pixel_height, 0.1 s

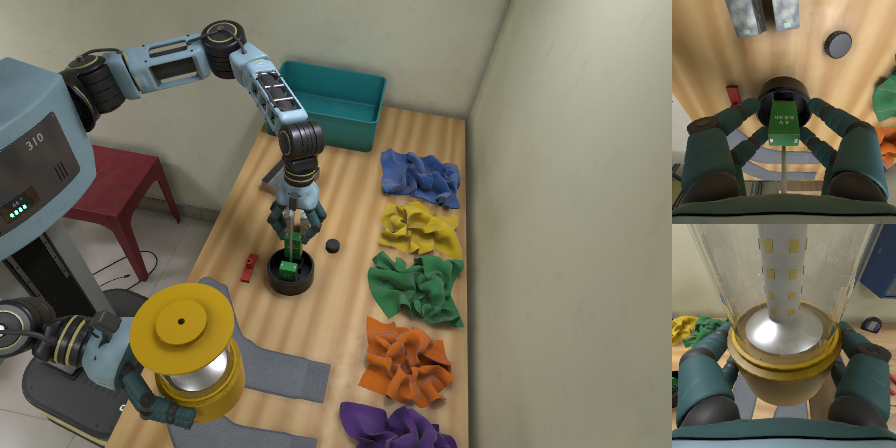R -134 570 234, 96 26 -12, -12 1 -99, 97, tips 19 -56 131, 19 58 131, -19 57 132, -19 -56 131. L -30 738 616, -3 98 -17, 98 0 -18, 49, tips 19 32 131, 19 -33 131, -19 -23 130, -19 23 130. Base. Camera 847, 6 75 66, 100 -8 0

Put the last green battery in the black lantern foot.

R197370277500500500485t500535500i499453498m499458498r499542498 L295234096500500501500t500500500i500500500m500516495r500483495 B500500500
